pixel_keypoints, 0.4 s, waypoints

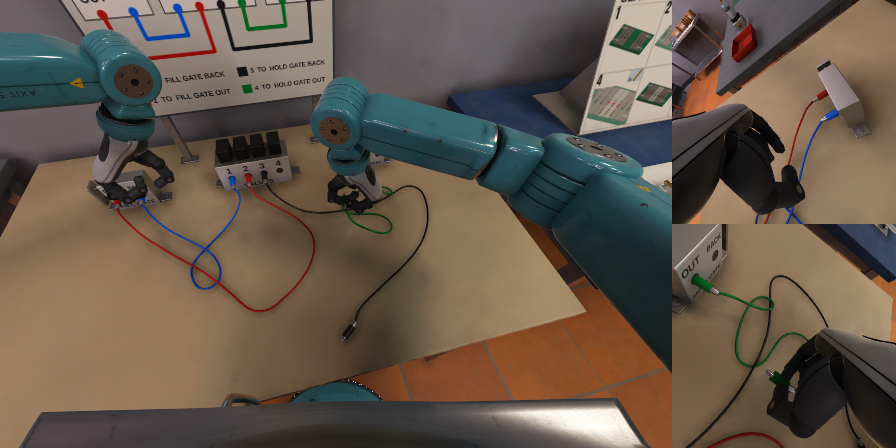R 12 -34 545, -45 47 76, 89 28 36, 0, tips 18 36 105, 19 56 107, 6 45 63. L -335 -57 501, 15 48 86, 84 -52 15, 11, tips 17 -29 106, 17 -66 108, 7 -44 74. Base. Head -1 56. Camera 493, 0 -56 -83

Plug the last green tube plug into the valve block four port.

R539418499500470497510477501t503517492i504482487m500500500 L260382500329445501311460499t500501500i500500500m500500500 B517514602 E501499
